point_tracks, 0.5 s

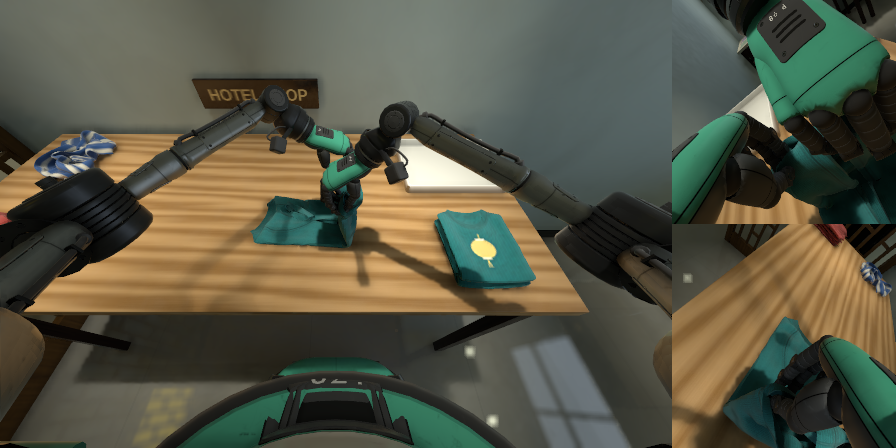R 14 -35 514, 8 60 80, -100 5 6, 1, tips 16 41 123, 20 57 125, 4 57 125, -12 52 122, -27 54 109. L 13 -123 572, 20 58 79, -98 12 16, 0, tips 16 -46 121, 21 -61 125, 4 -58 124, -13 -55 122, -28 -57 109. Base. Head 0 48. Camera 1324, 0 -60 -80
0: (337.7, 165.6, 0.418)
1: (345.8, 207.4, 0.513)
2: (336.6, 208.0, 0.514)
3: (0.016, 0.041, 0.123)
4: (0.020, 0.057, 0.125)
5: (0.004, 0.057, 0.125)
6: (-0.012, 0.052, 0.122)
7: (-0.027, 0.054, 0.109)
10: (329.8, 132.8, 0.477)
11: (336.1, 175.6, 0.574)
12: (343.9, 174.3, 0.570)
13: (0.016, -0.046, 0.121)
14: (0.021, -0.061, 0.125)
15: (0.004, -0.058, 0.124)
16: (-0.013, -0.055, 0.122)
17: (-0.028, -0.057, 0.109)
base: (0.000, 0.000, 0.000)
head: (0.001, 0.839)

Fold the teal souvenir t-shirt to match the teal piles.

0: (324.9, 163.8, 0.416)
1: (335.9, 206.3, 0.510)
2: (327.2, 206.9, 0.511)
3: (0.019, 0.067, 0.110)
4: (0.020, 0.041, 0.118)
5: (0.004, 0.049, 0.121)
6: (-0.012, 0.051, 0.122)
7: (-0.027, 0.053, 0.109)
10: (318.4, 130.8, 0.474)
11: (327.7, 174.2, 0.570)
12: (335.4, 172.9, 0.567)
13: (0.019, -0.065, 0.111)
14: (0.020, -0.044, 0.119)
15: (0.004, -0.053, 0.122)
